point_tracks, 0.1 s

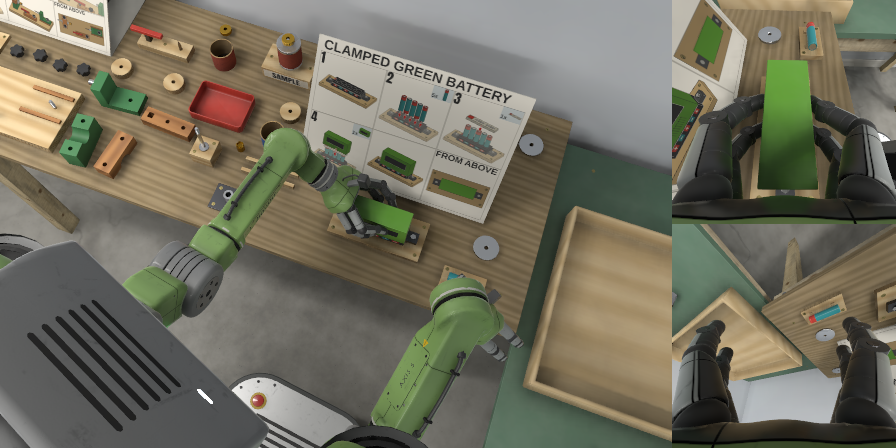R 257 165 1095, 33 17 93, -59 -73 35, 126, tips 18 -74 147, 18 74 147, -18 74 147, -18 -74 147. L 92 -13 1253, 72 48 50, -36 87 -33, 38, tips 18 30 146, 18 -24 146, -18 -24 146, -18 30 147. Base. Camera 2087, -1 -36 -93
0: (471.3, 313.3, 0.983)
1: (508.3, 348.5, 1.069)
2: (452.7, 284.6, 1.120)
3: (0.018, -0.074, 0.147)
4: (0.018, 0.074, 0.147)
5: (-0.018, 0.074, 0.147)
6: (-0.018, -0.074, 0.147)
10: (338.0, 186.1, 1.193)
11: (375.6, 229.0, 1.243)
12: (385.1, 204.0, 1.262)
13: (0.018, 0.030, 0.146)
14: (0.018, -0.024, 0.146)
15: (-0.018, -0.024, 0.146)
16: (-0.018, 0.030, 0.147)
base: (0.000, 0.000, 0.000)

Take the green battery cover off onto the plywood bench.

0: (471.2, 313.2, 0.983)
1: (508.9, 347.9, 1.069)
2: (452.1, 284.9, 1.120)
10: (337.7, 185.3, 1.191)
11: (376.6, 225.1, 1.243)
12: (383.8, 206.3, 1.258)
13: (0.018, 0.006, 0.137)
14: (0.018, 0.013, 0.128)
15: (-0.018, 0.012, 0.128)
16: (-0.018, -0.011, 0.128)
